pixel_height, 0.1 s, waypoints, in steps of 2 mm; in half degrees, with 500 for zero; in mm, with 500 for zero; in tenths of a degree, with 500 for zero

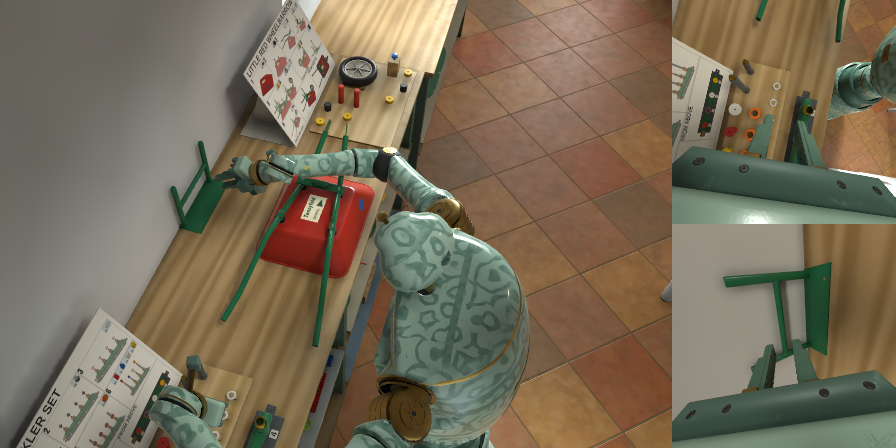R -312 1427 1200, -82 52 23, 53 85 -5, 24. L -258 1348 525, 13 91 40, 95 0 -30, 30. Base. Camera 2391, 0 80 59, 100 0 0

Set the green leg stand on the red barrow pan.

R204183464494508506500 L210404522500501500500 B500501500
